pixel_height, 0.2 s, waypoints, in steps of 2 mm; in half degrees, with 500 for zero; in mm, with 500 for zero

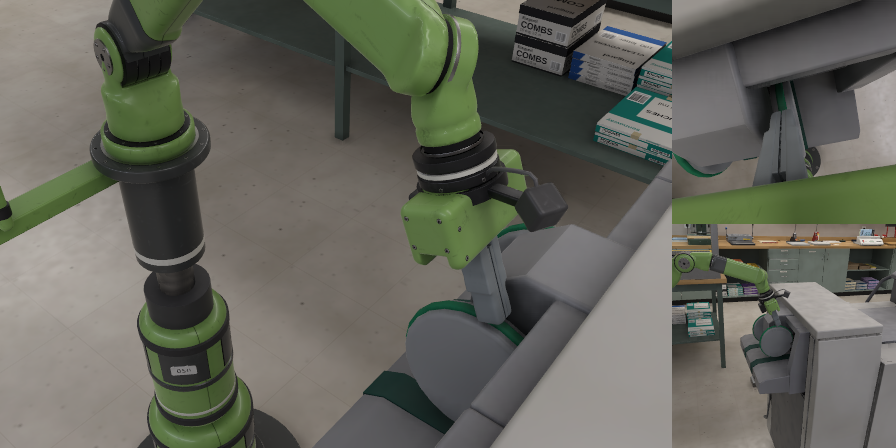R 140 435 409, 30 92 -25, -63 0 -77, 0. Camera 1471, 0 62 78, 100 -1 0

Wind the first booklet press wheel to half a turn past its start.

R475305522500500500501
